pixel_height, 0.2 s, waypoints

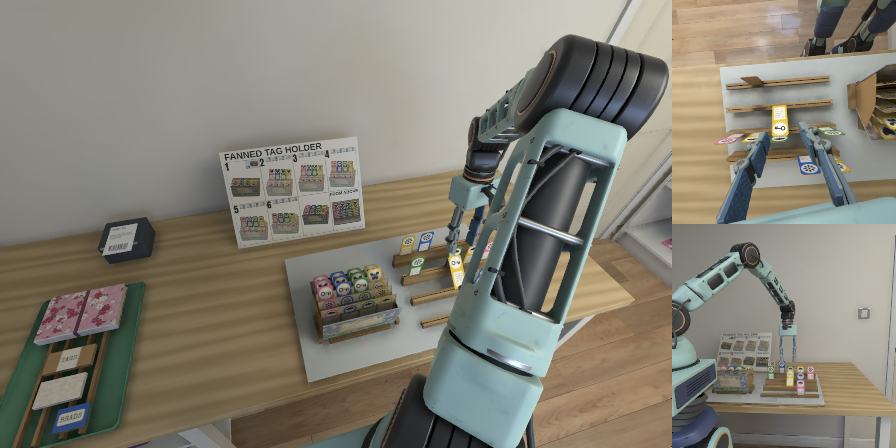R 320 606 543, 4 99 -15, -90 -3 -43, 52. Base. Head -15 45. Camera 783, 0 71 71, 100 0 0

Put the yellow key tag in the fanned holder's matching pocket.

R461244161501516497500 E501500
